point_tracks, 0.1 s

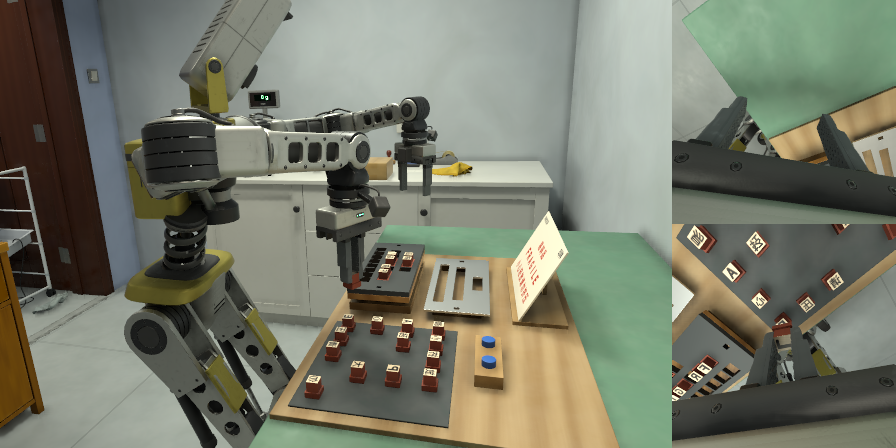R 27 84 867, 4 96 27, -70 22 -68, 16. L 211 -95 1364, 5 96 28, 56 21 -80, 80. Base. Camera 448, -5 -96 -28
0: (347.9, 203.7, 0.834)
1: (357.7, 269.1, 0.879)
2: (343.3, 275.2, 0.855)
10: (413.6, 142.6, 1.330)
11: (426.8, 190.4, 1.323)
12: (401.3, 184.8, 1.404)
base: (0.000, 0.000, 0.000)

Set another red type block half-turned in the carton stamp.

0: (357.5, 196.8, 0.879)
1: (362.3, 259.4, 0.924)
2: (357.7, 264.5, 0.901)
